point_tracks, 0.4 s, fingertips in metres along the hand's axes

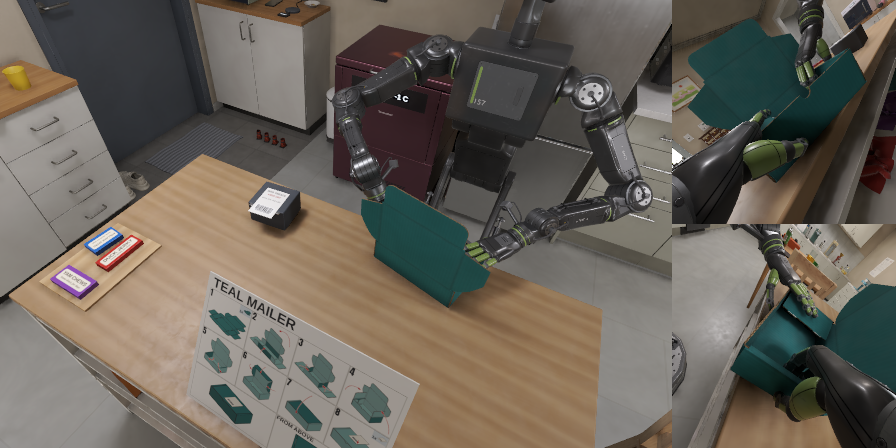R 164 34 1123, -1 70 72, 72 50 -48, 19, tips 15 38 123, 21 72 125, 4 73 124, -13 72 122, -27 79 109. L 376 121 1080, -45 74 50, 80 9 59, 78, tips 58 -58 110, 27 -147 92, 4 -156 99, -16 -147 95, -42 -123 84. Base. Camera 1702, 3 -70 -71
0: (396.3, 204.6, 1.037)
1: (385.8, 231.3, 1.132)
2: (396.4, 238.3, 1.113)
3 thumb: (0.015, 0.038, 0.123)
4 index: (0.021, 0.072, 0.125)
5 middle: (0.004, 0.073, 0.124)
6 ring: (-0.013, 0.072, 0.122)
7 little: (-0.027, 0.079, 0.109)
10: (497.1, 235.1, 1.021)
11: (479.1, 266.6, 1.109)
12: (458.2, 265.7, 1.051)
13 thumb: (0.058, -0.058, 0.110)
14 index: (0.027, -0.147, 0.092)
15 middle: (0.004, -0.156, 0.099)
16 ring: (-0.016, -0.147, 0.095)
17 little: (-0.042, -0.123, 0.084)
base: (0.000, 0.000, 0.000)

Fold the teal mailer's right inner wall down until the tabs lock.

0: (395.8, 204.8, 1.038)
1: (387.7, 233.0, 1.129)
2: (393.1, 236.6, 1.119)
3 thumb: (0.019, 0.066, 0.109)
4 index: (0.020, 0.052, 0.119)
5 middle: (0.004, 0.062, 0.121)
6 ring: (-0.012, 0.066, 0.121)
7 little: (-0.028, 0.078, 0.109)
10: (496.3, 236.4, 1.024)
11: (478.7, 267.1, 1.113)
12: (458.0, 266.9, 1.057)
13 thumb: (0.057, -0.060, 0.110)
16 ring: (-0.018, -0.142, 0.101)
17 little: (-0.039, -0.121, 0.087)
